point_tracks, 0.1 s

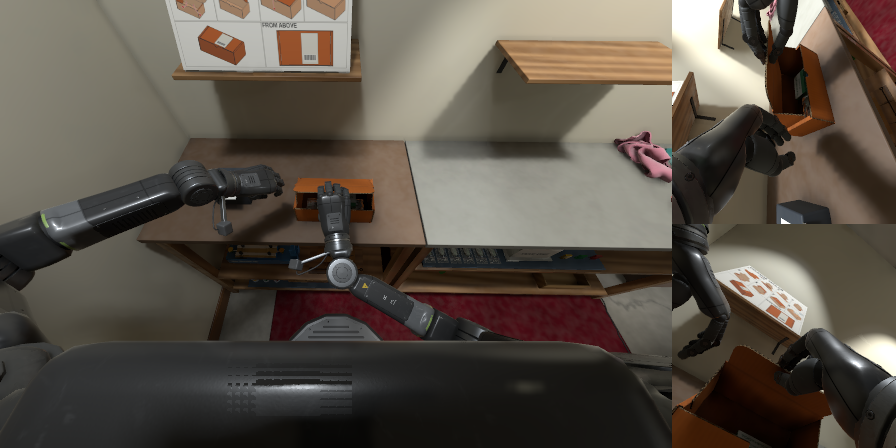R -31 -86 593, -12 -60 79, -5 -79 -61, 0, tips 16 38 124, 20 52 125, 5 50 125, -13 49 122, -28 52 109. L -192 -87 651, -6 7 100, -94 33 -8, 17, tips 15 -31 124, 21 -63 125, 4 -63 125, -12 -63 122, -28 -66 109. Base. Head 0 58. Camera 1410, 0 -52 -86
0: (327.5, 216.8, 0.499)
1: (323.5, 193.7, 0.599)
2: (322.8, 187.1, 0.587)
3: (0.016, 0.038, 0.124)
4: (0.020, 0.052, 0.125)
5: (0.005, 0.050, 0.125)
6: (-0.013, 0.049, 0.122)
7: (-0.028, 0.052, 0.109)
10: (256.9, 182.5, 0.531)
11: (262.8, 195.0, 0.649)
12: (275.1, 190.9, 0.652)
13: (0.015, -0.031, 0.124)
14: (0.021, -0.063, 0.125)
15: (0.004, -0.063, 0.125)
16: (-0.012, -0.063, 0.122)
17: (-0.028, -0.066, 0.109)
base: (0.000, 0.000, 0.000)
head: (0.000, 1.013)

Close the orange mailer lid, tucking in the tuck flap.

0: (327.6, 217.8, 0.500)
1: (323.4, 194.2, 0.600)
2: (322.8, 187.6, 0.588)
3: (0.017, 0.053, 0.119)
4: (0.020, 0.046, 0.122)
5: (0.005, 0.046, 0.123)
6: (-0.012, 0.045, 0.121)
7: (-0.027, 0.051, 0.108)
10: (257.7, 169.2, 0.543)
11: (265.5, 186.1, 0.661)
12: (275.6, 183.0, 0.663)
13: (0.015, -0.037, 0.122)
14: (0.021, -0.060, 0.124)
15: (0.004, -0.061, 0.124)
16: (-0.012, -0.062, 0.122)
17: (-0.028, -0.064, 0.109)
